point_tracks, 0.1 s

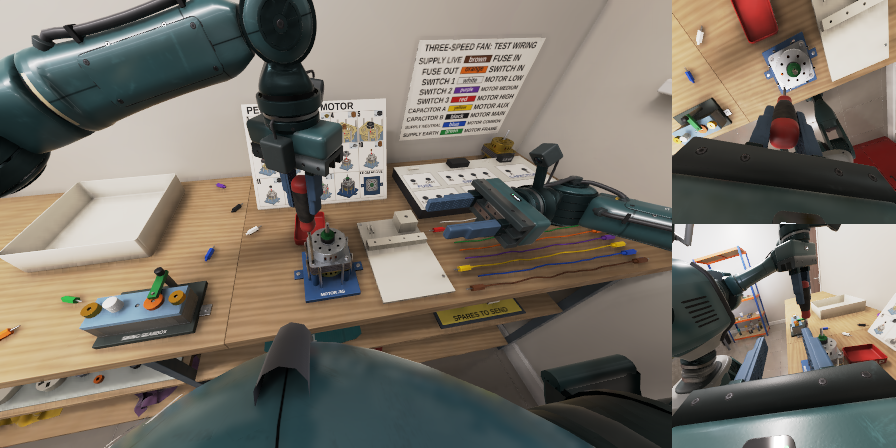R 163 -10 339, -99 12 -12, -16 -70 69, 48. L -49 -35 348, 1 71 71, 88 32 -34, 29. Base. Head -10 45. Camera 473, 0 -71 -71
0: (513.6, 207.8, 0.353)
1: (454.8, 232.9, 0.315)
2: (432.1, 202.0, 0.362)
10: (291.9, 121.0, 0.263)
11: (316.7, 205.1, 0.340)
12: (290.5, 196.0, 0.357)
base: (0.000, 0.000, 0.000)
head: (-0.166, 0.785)

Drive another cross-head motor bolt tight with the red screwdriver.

0: (513.3, 207.7, 0.353)
1: (454.4, 232.8, 0.315)
2: (431.9, 202.0, 0.363)
10: (291.8, 123.0, 0.267)
11: (308.1, 203.4, 0.348)
12: (298.1, 199.0, 0.356)
head: (-0.165, 0.785)
